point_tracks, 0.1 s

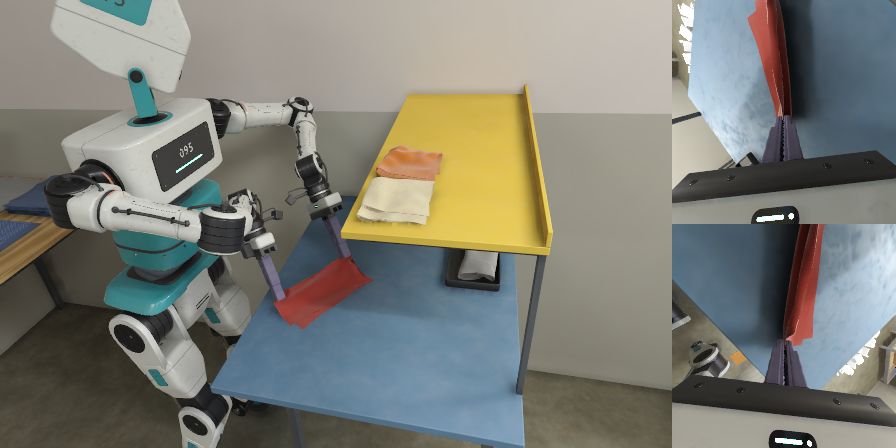R -149 186 1251, 35 93 11, 47 -7 -88, 3. L 24 82 1337, 38 92 5, -45 13 88, 2. Base. Camera 841, -9 -85 -52
0: (260.7, 251.9, 1.237)
1: (276.2, 294.0, 1.261)
2: (279.4, 294.5, 1.241)
10: (326.9, 212.9, 1.330)
11: (341.7, 252.9, 1.347)
12: (345.4, 252.3, 1.327)
base: (0.000, 0.000, 0.000)

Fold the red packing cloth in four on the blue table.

0: (260.7, 248.0, 1.224)
1: (276.1, 290.8, 1.247)
2: (279.4, 291.3, 1.225)
10: (329.0, 210.3, 1.313)
11: (343.5, 250.9, 1.331)
12: (346.9, 250.5, 1.313)
